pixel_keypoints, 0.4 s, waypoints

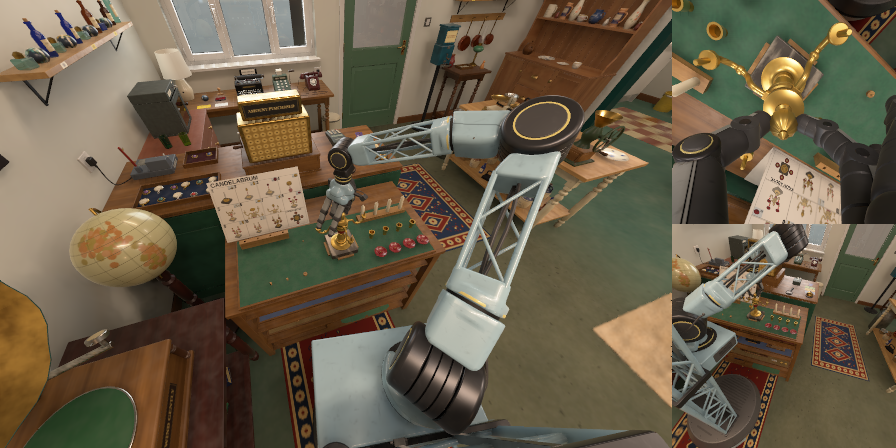R 24 -41 926, 0 66 75, -61 59 -52, 22, tips 0 -25 175, 30 109 169, 0 21 177, -30 109 169. Base. Head -8 49. Camera 909, 0 -66 -75

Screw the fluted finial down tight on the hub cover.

R506451498508482488502484509t500520493i500491505m500470486r500494503 B500500500 E499500
